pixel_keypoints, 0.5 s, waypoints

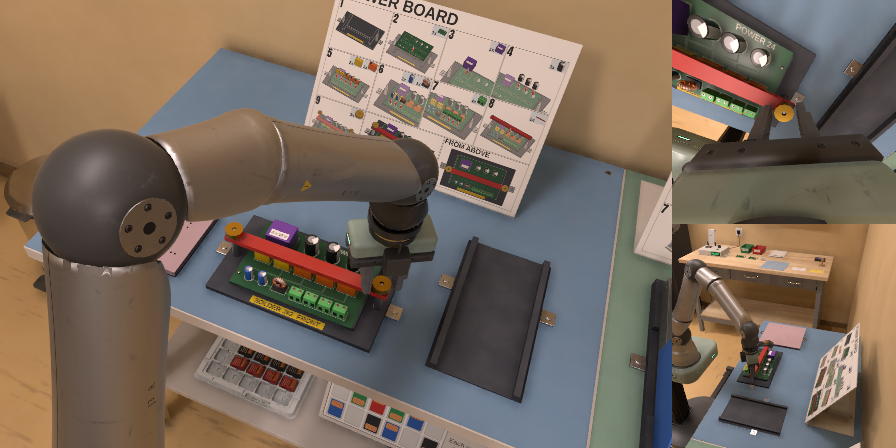R 66 84 856, -6 65 76, 99 -8 14, 35. Base. Camera 760, 6 -65 -76

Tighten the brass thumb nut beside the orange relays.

R556505500541608483548563515 B500500500
